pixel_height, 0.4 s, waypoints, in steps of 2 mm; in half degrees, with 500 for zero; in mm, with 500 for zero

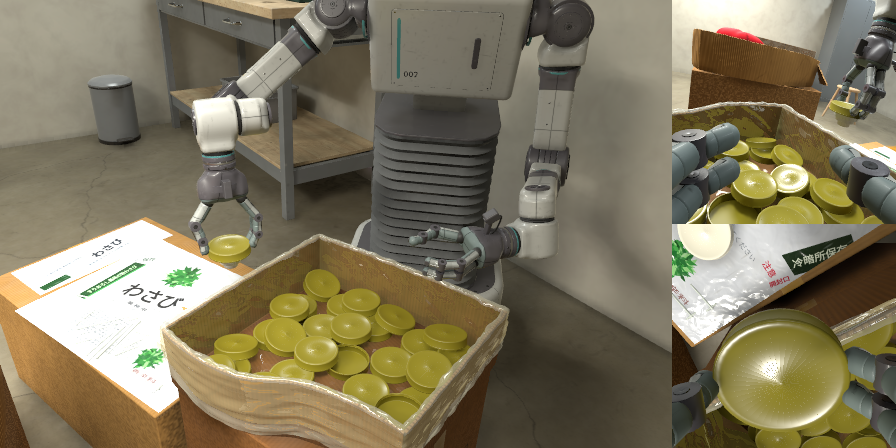R -198 518 906, 6 99 -12, 91 0 42, 73, tips 0 -48 145, 12 43 146, -12 43 146. L 168 502 847, -96 0 -27, -27 -17 95, 54, tips 0 37 145, 12 -35 147, -12 -35 147. Camera 1122, 1 46 89, 100 -1 0

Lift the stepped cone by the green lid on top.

R289239317499444500485t500546486i500462491m500462491 L407255310500500499499t500500500i500500500m500500500
